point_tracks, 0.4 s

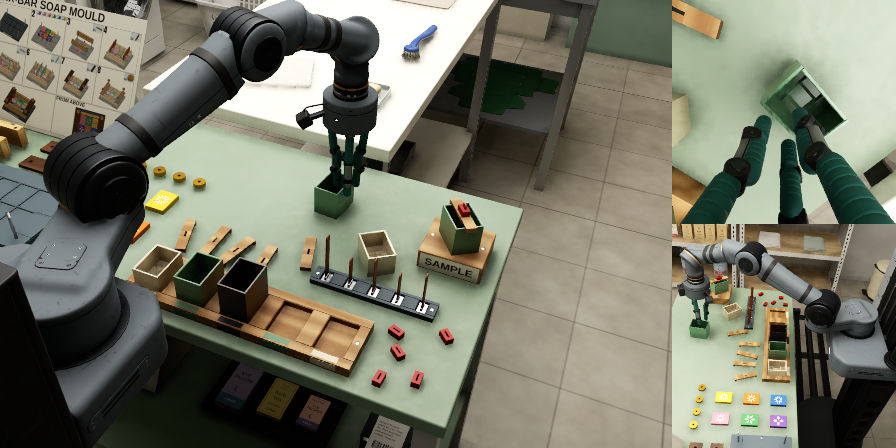R 22 -81 1330, -2 77 63, -87 -32 37, 27. Base. Camera 847, 3 -77 -63
0: (348.0, 129.8, 1.254)
1: (356.3, 185.6, 1.321)
2: (335.6, 178.5, 1.338)
base: (0.000, 0.000, 0.000)

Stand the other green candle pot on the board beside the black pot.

0: (347.7, 139.0, 1.266)
1: (355.9, 193.7, 1.334)
2: (335.5, 186.6, 1.351)
